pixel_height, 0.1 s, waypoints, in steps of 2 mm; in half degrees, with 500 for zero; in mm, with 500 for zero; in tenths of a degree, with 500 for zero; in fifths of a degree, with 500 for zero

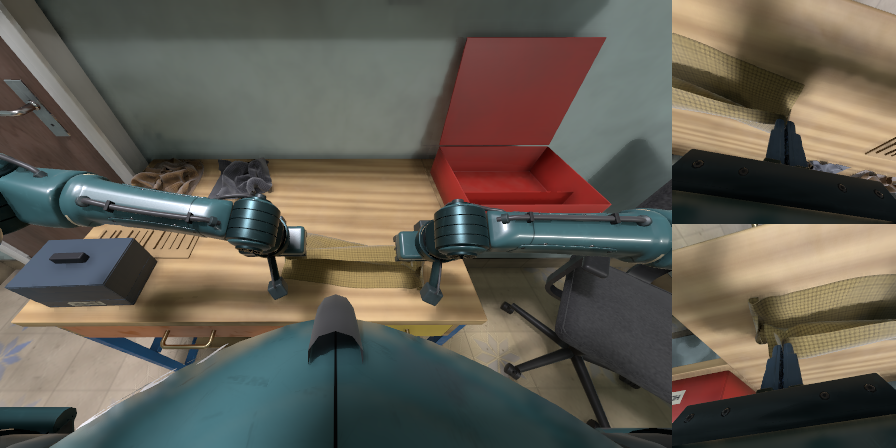R 163 433 290, -1 91 42, -100 0 -2, 2. L -110 430 298, 0 90 43, -100 0 -1, 2. Base. Head 0 49. Camera 1288, 0 75 66, 100 0 0

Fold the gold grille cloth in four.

R412248438500499500499 L282245439500501501498 B500500500 E504497
